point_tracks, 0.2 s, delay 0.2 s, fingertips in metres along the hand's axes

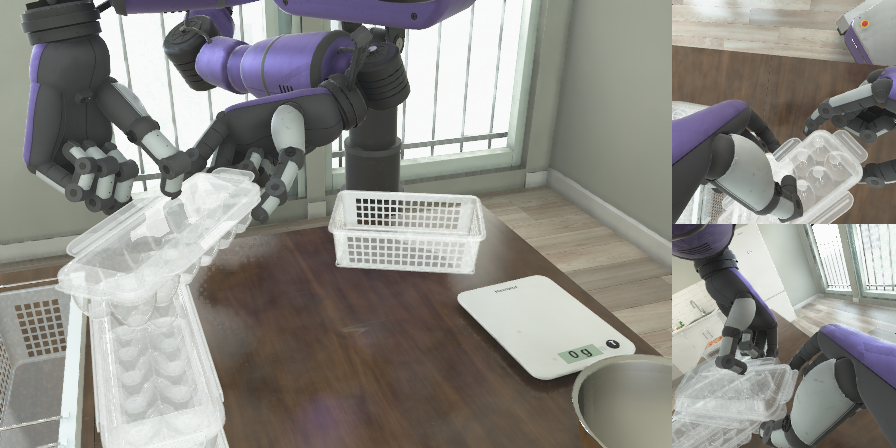R -159 -33 966, -29 82 -50, -94 -15 30, 60, tips 27 24 218, 25 142 219, 11 79 110, -18 75 98, -39 73 89. L -227 -22 890, 66 75 -2, 60 -54 -59, 16, tips 30 -54 196, 29 -112 199, 11 -79 110, -18 -75 98, -39 -74 89. Camera 590, -1 -89 -45
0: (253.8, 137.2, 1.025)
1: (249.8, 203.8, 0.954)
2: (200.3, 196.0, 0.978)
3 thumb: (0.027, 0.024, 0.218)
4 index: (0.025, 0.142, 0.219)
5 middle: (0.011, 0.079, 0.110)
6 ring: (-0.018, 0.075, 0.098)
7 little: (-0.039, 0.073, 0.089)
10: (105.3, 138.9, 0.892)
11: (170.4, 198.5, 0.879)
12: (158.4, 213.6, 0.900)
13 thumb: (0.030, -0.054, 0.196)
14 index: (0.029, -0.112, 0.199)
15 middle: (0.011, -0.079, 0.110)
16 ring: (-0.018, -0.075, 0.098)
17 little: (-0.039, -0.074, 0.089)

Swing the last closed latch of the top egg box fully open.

0: (253.3, 136.2, 1.025)
1: (244.5, 201.9, 0.955)
2: (204.5, 195.8, 0.975)
3 thumb: (0.031, 0.059, 0.213)
4 index: (0.029, 0.107, 0.214)
7 little: (-0.037, 0.072, 0.089)
10: (109.0, 138.0, 0.889)
11: (168.9, 205.4, 0.885)
12: (161.4, 212.9, 0.897)
13 thumb: (0.031, -0.072, 0.190)
14 index: (0.031, -0.102, 0.195)
15 middle: (0.011, -0.078, 0.110)
17 little: (-0.038, -0.073, 0.090)
